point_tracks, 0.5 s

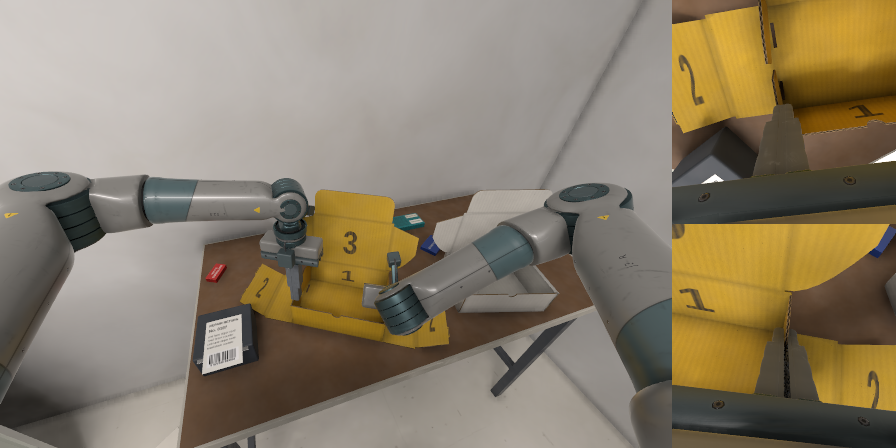R 138 181 697, 11 15 98, 99 11 -13, 2. L -98 172 646, -2 84 54, 98 13 -17, 0. Base. Camera 616, 0 -79 -61
0: (391.1, 296.4, 0.579)
1: (382.4, 290.0, 0.698)
2: (390.8, 291.2, 0.696)
10: (291.9, 254.6, 0.581)
11: (299.1, 293.0, 0.644)
12: (291.5, 291.6, 0.647)
base: (0.000, 0.000, 0.000)

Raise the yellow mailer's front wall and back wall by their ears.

0: (389.3, 309.9, 0.576)
1: (382.2, 293.6, 0.696)
2: (389.8, 294.6, 0.694)
10: (291.6, 255.8, 0.582)
11: (298.7, 294.3, 0.644)
12: (291.1, 292.9, 0.647)
